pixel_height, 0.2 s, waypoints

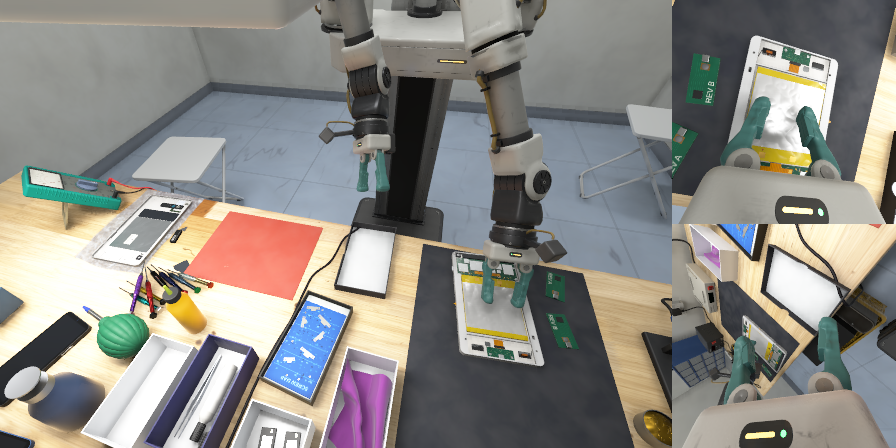R 50 379 463, 0 77 -64, -37 60 71, 72. L 259 472 268, -13 76 -63, -98 0 20, 30. Camera 513, -4 72 69, 100 5 0

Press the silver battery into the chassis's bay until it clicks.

R356176138500490509500 L495298028500498500500
